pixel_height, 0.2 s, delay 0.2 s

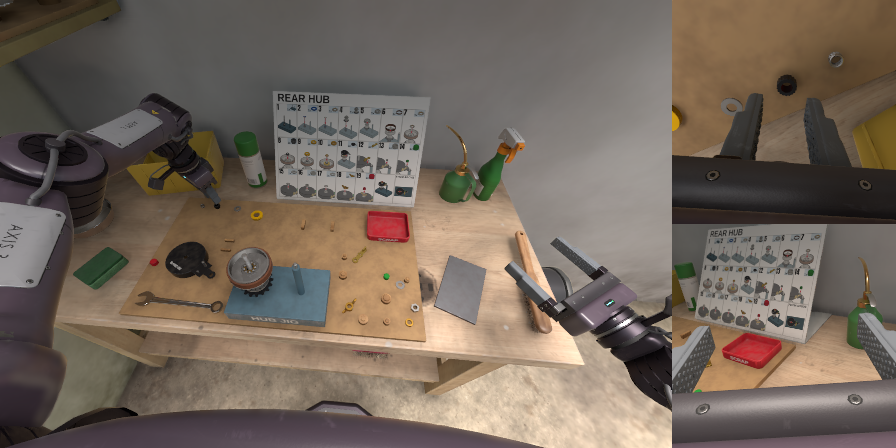R 359 408 256, -44 0 90, 90 0 44, 110. L -363 559 559, 9 99 12, -78 0 62, 31. Base. Camera 622, 0 78 63, 100 0 0

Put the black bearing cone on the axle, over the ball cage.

R537256214 L211196063500500500500 B500500500
